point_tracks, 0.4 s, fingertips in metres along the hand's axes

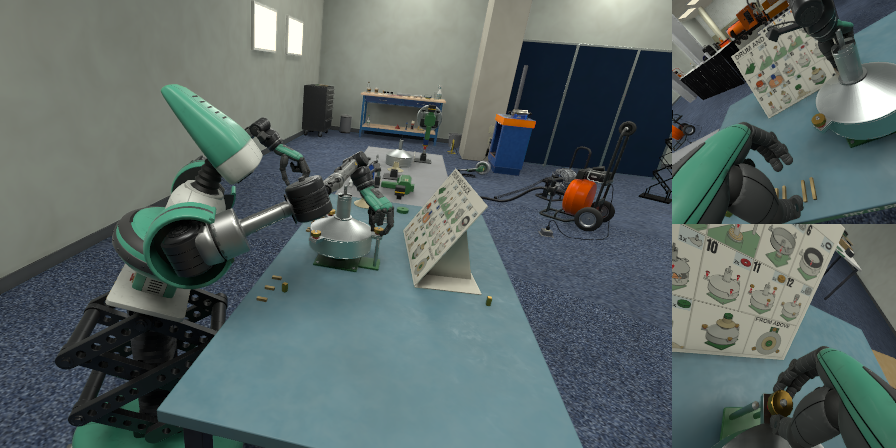R 136 17 1257, -8 92 37, 78 29 -56, 20, tips 12 29 124, 23 64 125, 6 64 126, -10 43 56, -22 41 51. L -147 -152 1418, 6 96 28, -100 6 0, 36, tips 15 -21 124, 23 -72 125, 6 -72 125, -10 -40 66, -21 -39 60. Base. Camera 598, 8 -93 -37
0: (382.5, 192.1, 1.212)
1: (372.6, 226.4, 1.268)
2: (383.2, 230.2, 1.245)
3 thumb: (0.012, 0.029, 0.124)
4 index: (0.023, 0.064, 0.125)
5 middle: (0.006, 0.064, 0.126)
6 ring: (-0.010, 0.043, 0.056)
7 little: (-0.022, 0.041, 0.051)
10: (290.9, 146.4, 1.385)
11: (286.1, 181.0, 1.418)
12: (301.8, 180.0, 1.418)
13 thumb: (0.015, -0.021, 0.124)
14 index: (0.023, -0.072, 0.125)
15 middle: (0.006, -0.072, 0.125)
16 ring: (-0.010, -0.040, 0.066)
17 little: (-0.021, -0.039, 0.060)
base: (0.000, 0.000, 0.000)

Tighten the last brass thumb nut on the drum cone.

0: (382.4, 191.9, 1.212)
1: (374.4, 226.8, 1.264)
2: (381.1, 229.2, 1.250)
3 thumb: (0.026, 0.057, 0.113)
4 index: (0.021, 0.049, 0.120)
5 middle: (0.005, 0.047, 0.118)
7 little: (-0.021, 0.041, 0.051)
10: (290.8, 146.4, 1.386)
11: (286.0, 180.9, 1.419)
12: (301.7, 179.9, 1.419)
15 middle: (0.006, -0.073, 0.125)
17 little: (-0.021, -0.039, 0.059)
